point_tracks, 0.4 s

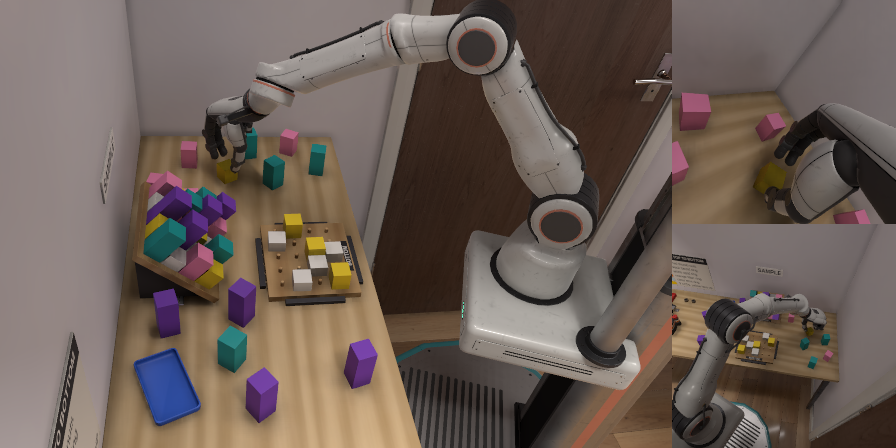R -257 -156 1398, -13 73 67, -65 -58 49, 45, tips 22 33 176, 34 100 178, 9 100 178, -14 57 94, -31 56 84. Base. Camera 892, 12 -74 -66
0: (226.3, 113.3, 1.317)
1: (233.8, 164.0, 1.381)
2: (218.2, 149.5, 1.414)
3: (0.022, 0.033, 0.176)
4: (0.034, 0.100, 0.178)
5: (0.009, 0.100, 0.178)
6: (-0.014, 0.057, 0.094)
7: (-0.031, 0.056, 0.084)
base: (0.000, 0.000, 0.000)

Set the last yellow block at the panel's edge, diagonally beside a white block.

0: (226.9, 121.7, 1.333)
1: (232.8, 170.3, 1.400)
2: (219.9, 158.1, 1.427)
3: (0.022, 0.038, 0.176)
4: (0.034, 0.093, 0.178)
5: (0.009, 0.095, 0.178)
6: (-0.014, 0.057, 0.093)
7: (-0.030, 0.056, 0.084)
